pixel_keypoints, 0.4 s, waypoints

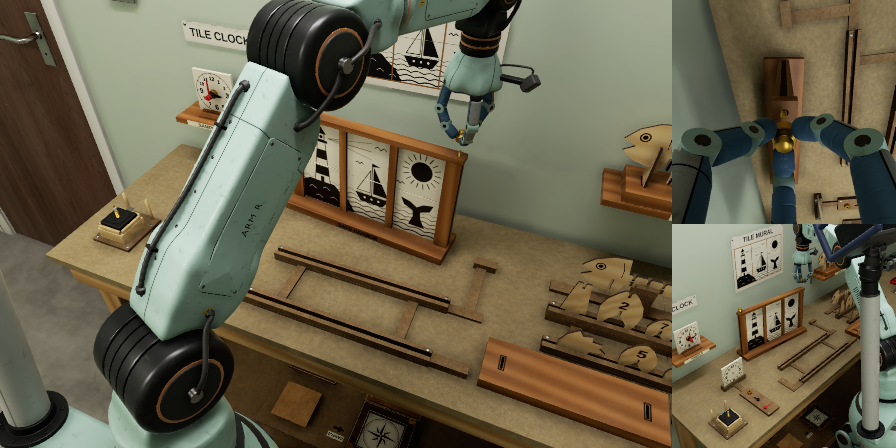R 222 -159 872, 1 74 67, -87 34 -36, 15, tips 0 -15 146, 14 7 146, -13 7 146. Base. Camera 754, -1 -75 -66

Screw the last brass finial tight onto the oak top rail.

R639267502630361499622366505t500508496i489494494m509493495 B500500500
